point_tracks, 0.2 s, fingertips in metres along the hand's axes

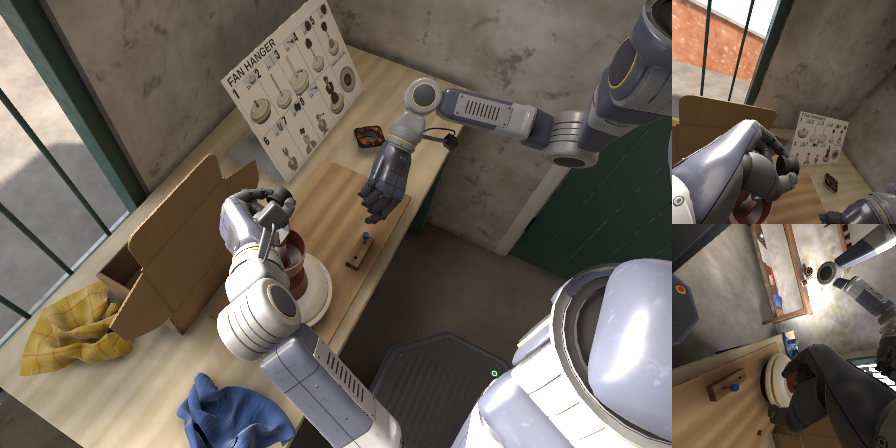R 68 -33 906, -52 53 67, 0 78 -62, 28, tips 15 17 124, 15 76 125, 6 43 74, -10 41 66, -21 39 59. L -88 -37 664, 43 -38 82, 87 41 -27, 10, tips 15 -28 124, 15 -64 125, 7 -44 66, -10 -42 59, -22 -41 53. Base. Camera 910, 3 -54 -84
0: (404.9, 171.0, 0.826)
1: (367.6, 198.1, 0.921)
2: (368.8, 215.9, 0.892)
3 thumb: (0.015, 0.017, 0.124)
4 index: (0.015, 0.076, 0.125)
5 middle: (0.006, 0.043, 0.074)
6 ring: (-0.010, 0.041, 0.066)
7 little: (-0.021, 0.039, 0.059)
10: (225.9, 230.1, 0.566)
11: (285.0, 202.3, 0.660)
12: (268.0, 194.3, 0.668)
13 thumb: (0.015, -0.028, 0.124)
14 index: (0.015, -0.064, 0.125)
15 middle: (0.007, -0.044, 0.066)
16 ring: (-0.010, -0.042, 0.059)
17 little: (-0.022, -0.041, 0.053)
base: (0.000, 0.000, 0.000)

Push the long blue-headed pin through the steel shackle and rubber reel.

0: (404.8, 188.6, 0.851)
1: (368.0, 209.5, 0.948)
2: (369.4, 228.1, 0.923)
4 index: (0.015, 0.077, 0.125)
5 middle: (0.006, 0.043, 0.073)
7 little: (-0.022, 0.039, 0.060)
10: (223.6, 238.5, 0.570)
11: (279.1, 210.0, 0.668)
12: (268.0, 204.7, 0.673)
13 thumb: (0.015, -0.034, 0.123)
14 index: (0.016, -0.059, 0.124)
17 little: (-0.022, -0.041, 0.054)
